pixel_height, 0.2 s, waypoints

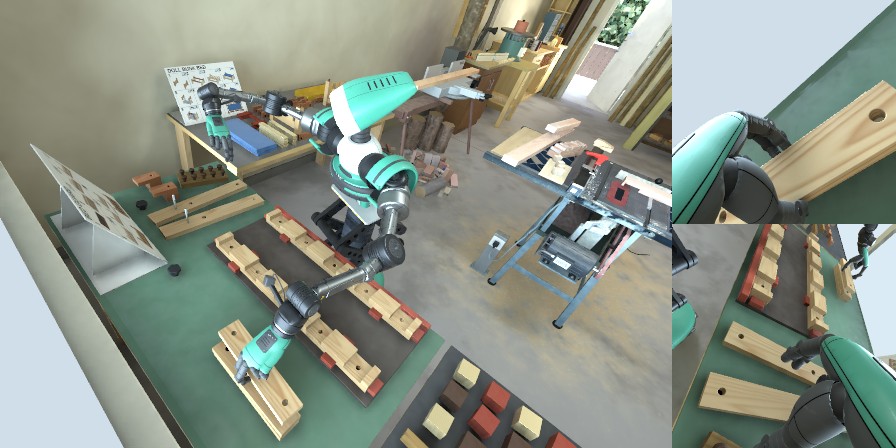R -332 682 1143, 0 100 -1, 53 -1 -85, 93, tips 15 -7 124, 24 101 126, 6 101 125, -10 40 66, -21 39 60. L -60 773 353, 1 100 -2, 73 0 68, 51, tips 15 -12 124, 24 -78 126, 6 -78 126, -10 -43 56, -22 -42 51. Base. Camera 849, 11 65 75, 99 -16 0

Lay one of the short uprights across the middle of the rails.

R224151167500500500499t500500500i500499500m500500500r500500500l500500500 L265351083500518498485t502475496i499513498m500511497r500499500l501501500 B500500500
